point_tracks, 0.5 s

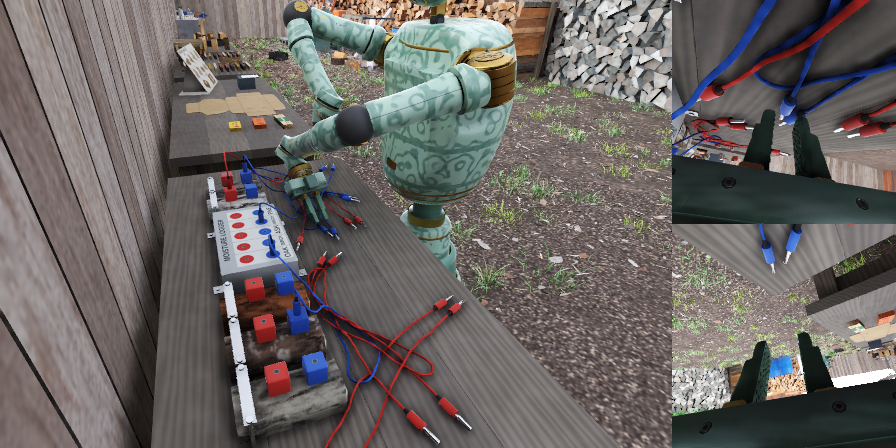R -15 -321 1340, 4 16 99, -100 -5 5, 28. L -46 -18 1082, 39 91 -11, 81 -29 50, 19. Base. Camera 578, 0 -86 -51
0: (328.8, 115.1, 1.222)
1: (337.7, 130.5, 1.339)
2: (323.7, 130.0, 1.341)
10: (302.1, 177.8, 1.095)
11: (324.3, 214.6, 1.092)
12: (312.5, 218.6, 1.072)
base: (0.000, 0.000, 0.000)

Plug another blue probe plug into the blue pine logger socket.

0: (328.7, 115.1, 1.222)
1: (337.6, 130.5, 1.339)
2: (323.7, 130.0, 1.342)
10: (305.4, 186.6, 1.099)
11: (327.1, 223.4, 1.095)
12: (315.2, 227.4, 1.076)
